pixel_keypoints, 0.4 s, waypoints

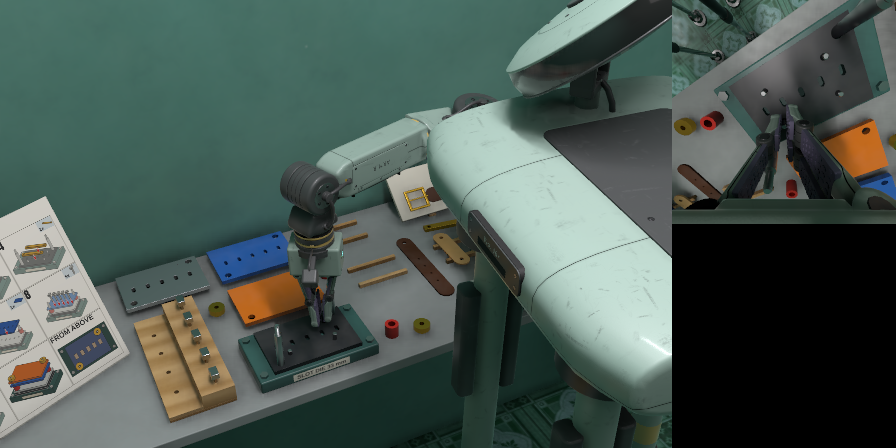R -24 147 1438, 7 82 56, -99 -1 13, 6. Base. Camera 1774, -5 -82 -57

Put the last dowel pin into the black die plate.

R480547502491632502479632502 B500500500
